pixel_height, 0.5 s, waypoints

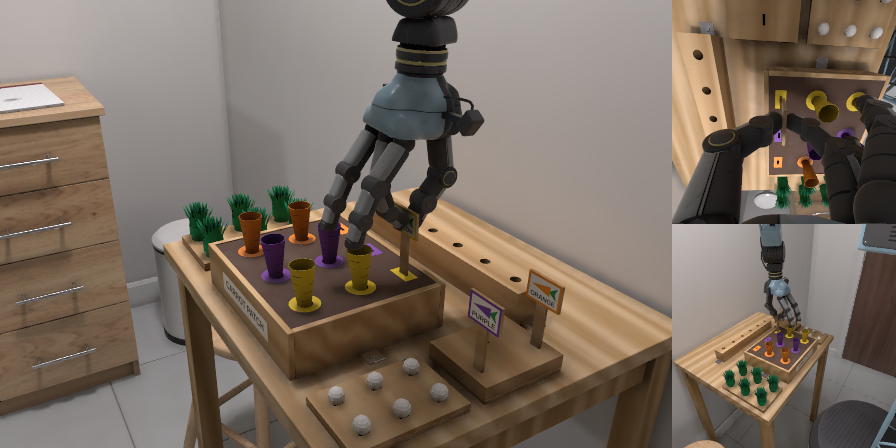R 89 318 730, -5 100 -3, -86 -6 -50, 0, tips 0 -13 175, 30 95 176, 0 9 178, -30 95 177. Camera 472, 0 42 91, 100 0 0

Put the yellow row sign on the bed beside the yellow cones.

R405217147500500499501t500499500i500500500m500501500r500500500
